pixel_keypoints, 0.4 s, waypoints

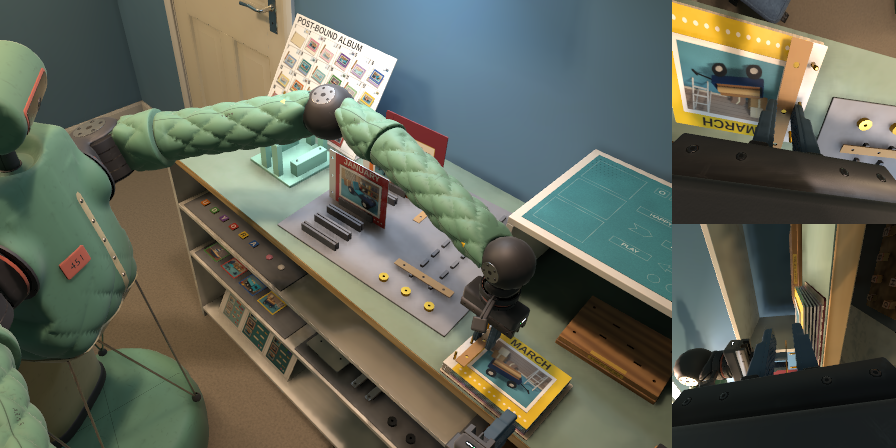R 292 340 948, 74 -45 51, 9 81 58, 22. L 283 218 1063, -1 74 67, -68 -50 54, 19. Base. Camera 1758, 1 -74 -67

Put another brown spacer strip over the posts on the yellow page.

R626861500670785500668806500 L658607502641663497650672506 B500500500
